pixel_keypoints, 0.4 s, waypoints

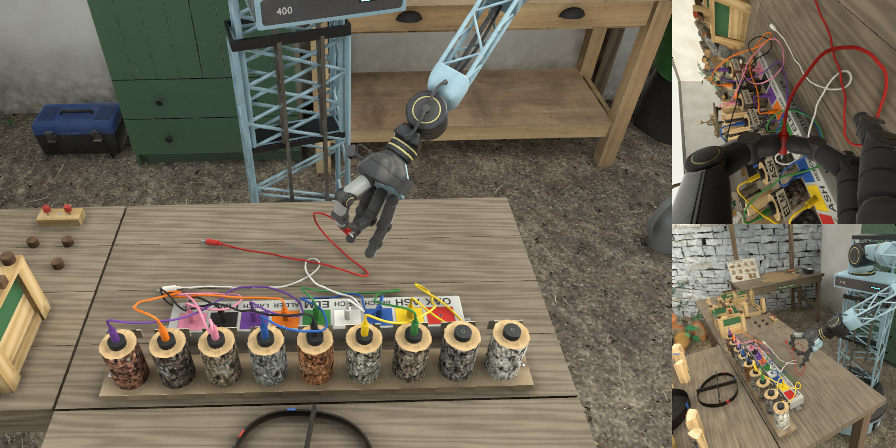R 14 9 1155, -60 80 1, 43 31 85, 4, tips 0 -15 157, 30 98 175, 0 12 160, -30 94 176. Camera 1751, -1 -73 -69

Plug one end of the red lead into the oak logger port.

R579459499542525480539525478t500519488i500500500m500470477r500501500
